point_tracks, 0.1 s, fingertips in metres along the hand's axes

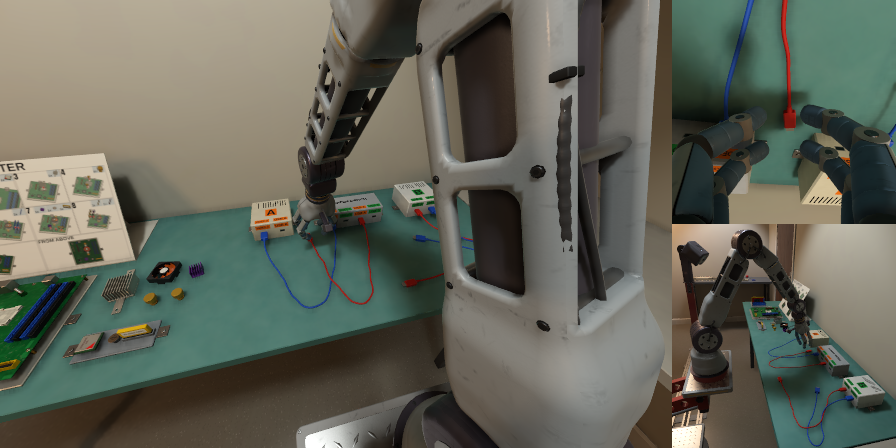R -63 14 671, -13 55 82, -91 25 -32, 29, tips 18 -23 147, 18 23 147, -18 23 146, -18 -23 147. Base. Head -13 40. Camera 514, 0 -77 -64
0: (315.9, 202.1, 0.572)
1: (321.2, 225.6, 0.679)
2: (305.4, 230.0, 0.664)
3 thumb: (0.018, -0.023, 0.147)
4 index: (0.018, 0.023, 0.147)
5 middle: (-0.018, 0.023, 0.146)
6 ring: (-0.018, -0.023, 0.147)
base: (0.000, 0.000, 0.000)
head: (-0.231, 0.699)

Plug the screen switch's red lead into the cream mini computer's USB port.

0: (313.0, 204.1, 0.577)
1: (318.6, 227.4, 0.684)
2: (302.8, 231.8, 0.668)
3 thumb: (0.018, -0.022, 0.146)
6 ring: (-0.018, -0.022, 0.146)
head: (-0.229, 0.697)
